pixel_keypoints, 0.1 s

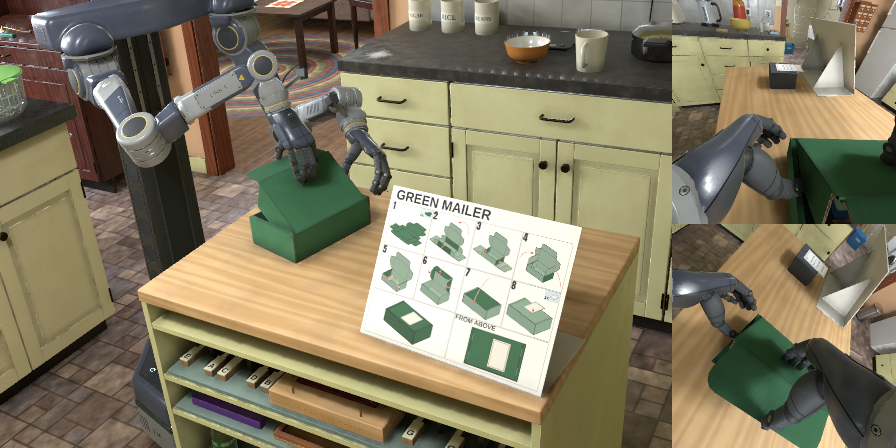R -92 -133 1845, -12 77 62, 73 50 -47, 86, tips 15 -7 124, 22 94 126, 4 94 125, -12 92 121, -28 94 108. L 53 -92 1904, -28 95 -13, -85 -18 50, 67, tips 17 -6 124, 21 -89 125, 4 -89 125, -13 -89 122, -28 -90 109. Base. Camera 885, -9 -88 -46

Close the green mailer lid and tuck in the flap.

R469352497448402496477433501t500513502i499499500m500500501r500504500l500504498 L537376502509444502538452504t480500497i500499500m499499500r500500500l500499500 B500500500
